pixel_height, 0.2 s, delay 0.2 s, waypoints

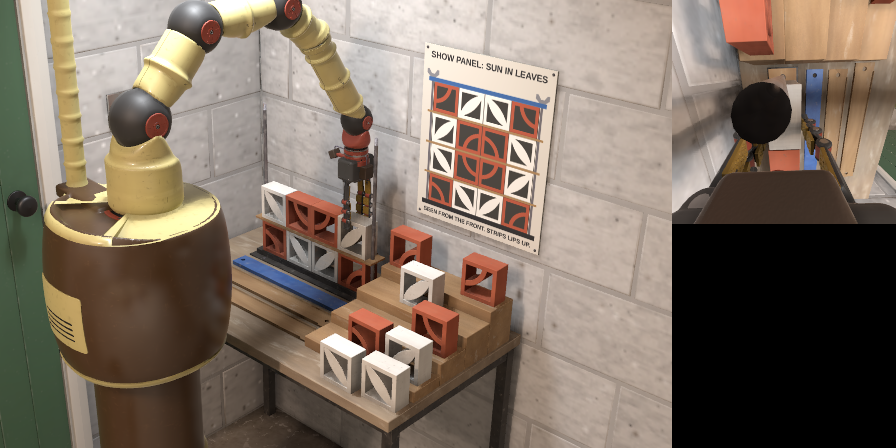R 61 1034 2301, 0 100 0, -68 0 -73, 48. Base. Camera 1255, 0 41 91, 100 -1 0

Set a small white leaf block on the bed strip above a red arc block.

R354218221499500500517 B501500500
